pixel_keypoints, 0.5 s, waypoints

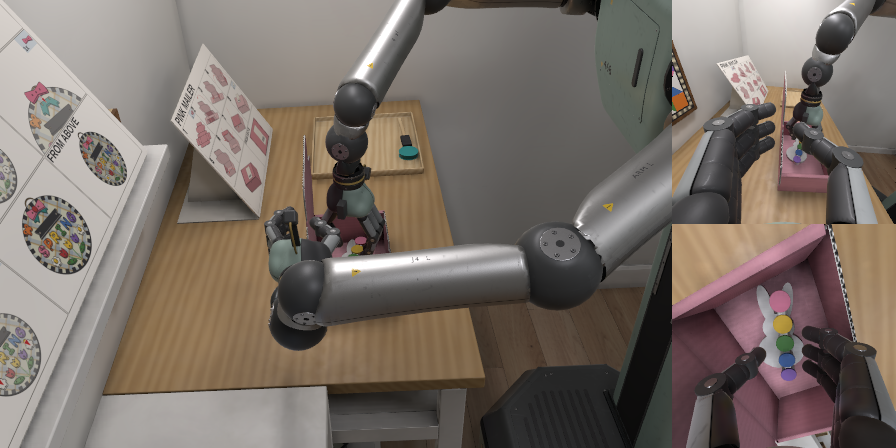R 34 38 1318, 6 79 60, 95 15 -29, 41, tips 0 -30 145, 23 29 147, 0 29 147, -23 29 147. L -53 3 1034, -2 -51 86, 100 -6 -1, 20, tips 0 20 145, 23 -18 146, 0 -18 146, -23 -17 146. Base. Camera 890, -6 -80 -60

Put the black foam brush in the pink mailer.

R524381519510453519541460517t500499500i500500500m500501500r500500500 L464566500481500500452503500t500500500i500500500m500500500r500500500 B501500500
